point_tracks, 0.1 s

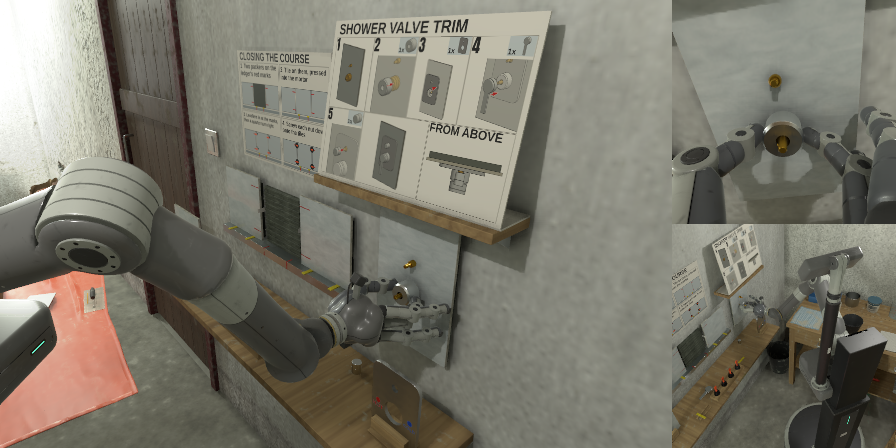R 134 145 932, 76 -24 61, 64 46 -62, 40, tips 0 -34 176, 30 95 176, 0 30 178, -30 94 177. Base. Camera 749, 0 -93 -37
0: (357.9, 314.9, 0.859)
1: (389.9, 285.9, 0.951)
2: (411.3, 302.2, 0.914)
3: (0.000, -0.034, 0.176)
4: (0.030, 0.095, 0.176)
5: (0.000, 0.030, 0.178)
6: (-0.030, 0.094, 0.177)
base: (0.000, 0.000, 0.000)

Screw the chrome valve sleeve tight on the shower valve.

0: (357.3, 314.8, 0.859)
1: (392.0, 287.9, 0.947)
2: (408.1, 300.1, 0.919)
3: (0.000, -0.012, 0.169)
5: (0.000, -0.003, 0.166)
6: (-0.030, 0.095, 0.176)
